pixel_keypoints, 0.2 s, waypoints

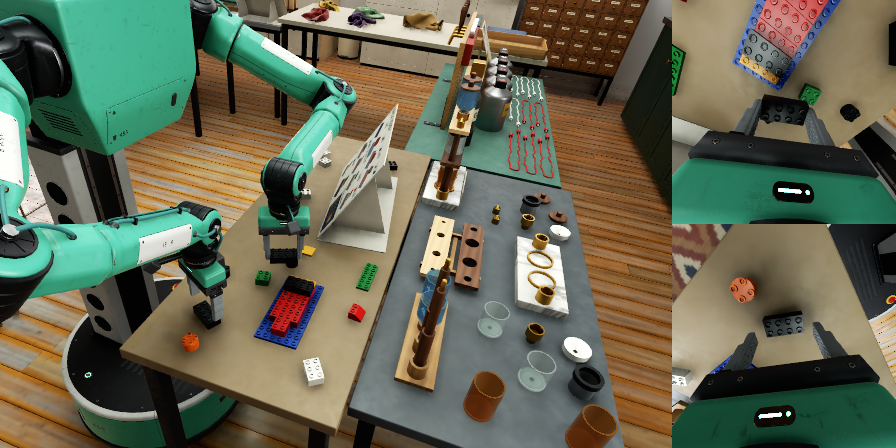R -278 166 931, -8 80 59, -69 -48 55, 82. L -123 69 1026, -8 80 60, -99 0 -14, 62. Base. Camera 1475, 8 -80 -59

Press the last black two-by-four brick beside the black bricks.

R363558505382641505357600505 L450496466434557474465562463 B500499500
